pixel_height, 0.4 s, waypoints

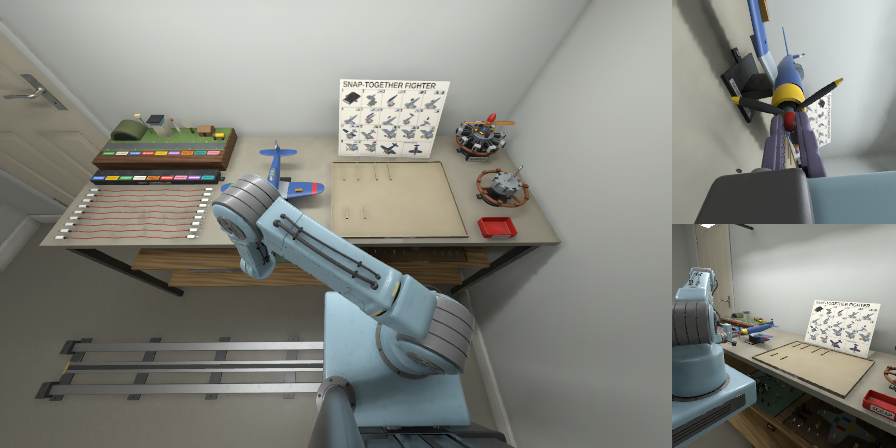R -239 644 452, -1 0 100, 0 -100 0, 12. Base. Camera 723, 0 85 53, 100 0 0

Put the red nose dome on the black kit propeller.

R267210079500500500512 B500500500
